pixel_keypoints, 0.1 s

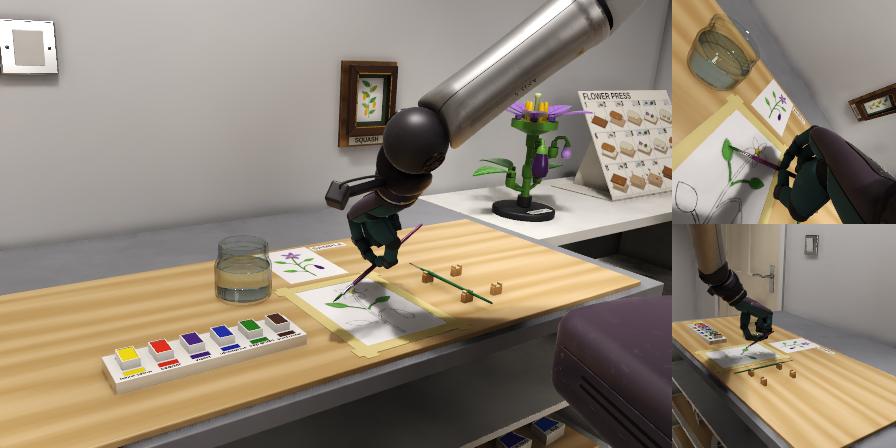R 62 60 879, 20 88 43, -51 -28 81, 0, tips 17 37 106, 19 53 109, 7 44 65, -10 42 58, -21 40 53. Base. Camera 359, 4 -96 -28

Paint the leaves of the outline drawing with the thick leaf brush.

R518415483542531486532523490t500503499i501496498m500500501r500500500l501500500 B500500500
